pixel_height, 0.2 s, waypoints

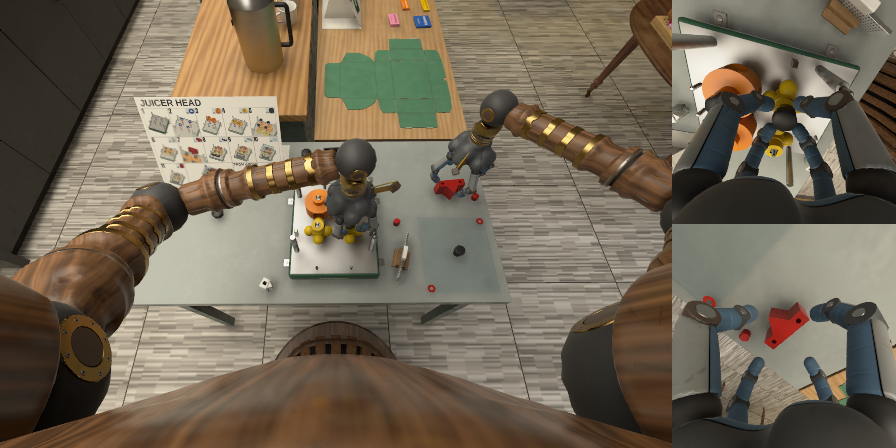R 387 808 560, 0 100 0, -10 0 99, 104, tips 0 -62 179, 61 0 179, 0 62 179, -62 0 179. L 38 764 376, 0 100 0, 86 1 -52, 43, tips 0 32 179, 31 0 179, 0 -31 179, -32 0 179. Base. Head 0 64. Camera 898, 0 90 44, 100 0 0

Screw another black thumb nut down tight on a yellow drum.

R455176090500501500499t500501500i501500500m500500500r500500500 L349221133500509500476t500492500i493500500m500508500r506500500 B500500500 E498500
